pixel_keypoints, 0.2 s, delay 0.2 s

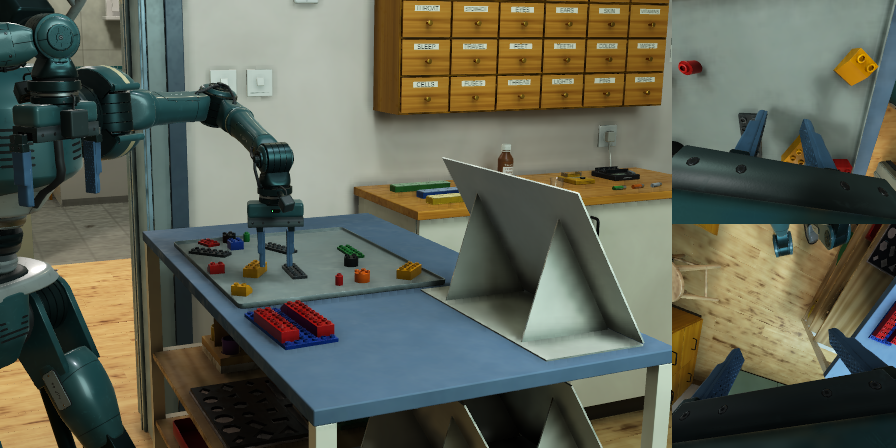R -381 -46 1234, 0 98 21, 50 -18 85, 110. L -122 73 1807, 0 98 21, -99 2 -11, 43. Base. Camera 503, 0 -98 -21

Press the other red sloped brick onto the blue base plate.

R220319500188460500259439500 L438465500424552500455551500 B466458588
